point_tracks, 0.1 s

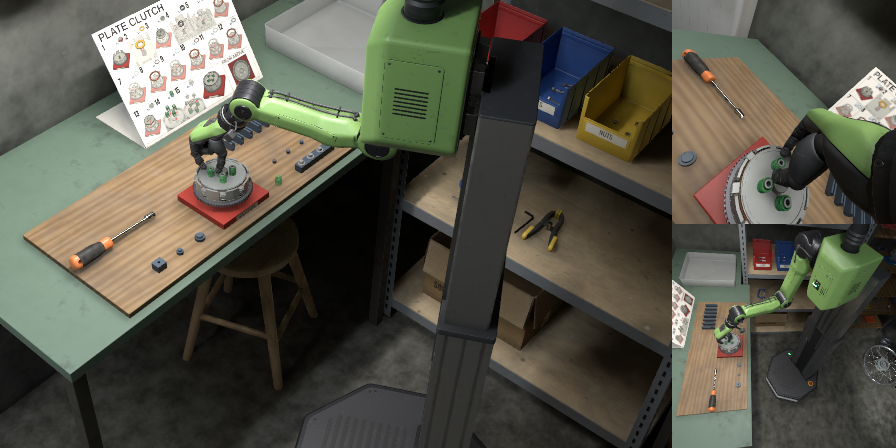R -282 -130 2086, 2 74 67, -92 -25 30, 12, tips 14 27 124, 15 65 126, 7 44 63, -10 42 57. Base. Camera 2317, 4 -73 -69
0: (203.4, 121.6, 2.005)
1: (215.6, 166.9, 2.081)
2: (203.0, 163.6, 2.091)
3: (0.014, 0.027, 0.124)
4: (0.015, 0.065, 0.126)
5: (0.007, 0.044, 0.063)
6: (-0.010, 0.042, 0.057)
base: (0.000, 0.000, 0.000)

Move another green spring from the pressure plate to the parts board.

0: (204.5, 119.7, 2.001)
1: (215.8, 164.9, 2.077)
2: (203.2, 161.4, 2.087)
3: (0.015, 0.027, 0.125)
5: (0.006, 0.043, 0.063)
6: (-0.010, 0.042, 0.056)
